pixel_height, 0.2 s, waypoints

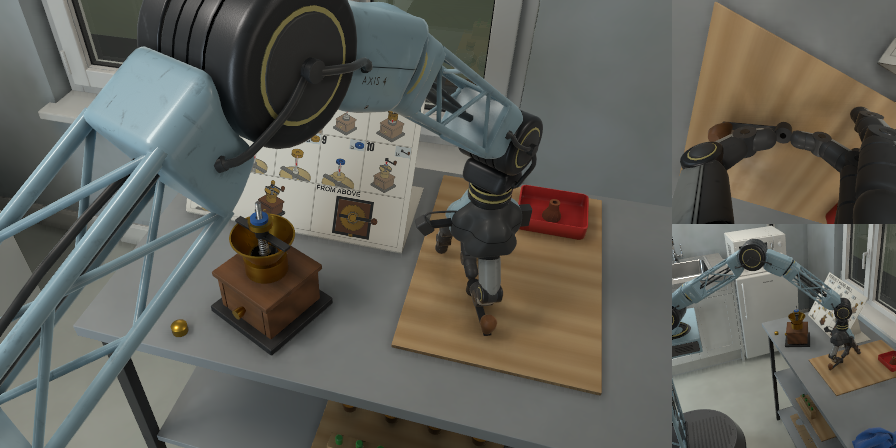R 197 732 684, 0 100 0, -9 0 100, 16, tips 0 -21 159, 30 95 176, 0 18 160, -30 107 171. Base. Camera 769, -2 66 75, 100 3 0

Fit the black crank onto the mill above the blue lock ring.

R472273059500496500485t500506496i500500500m500490495r500499500
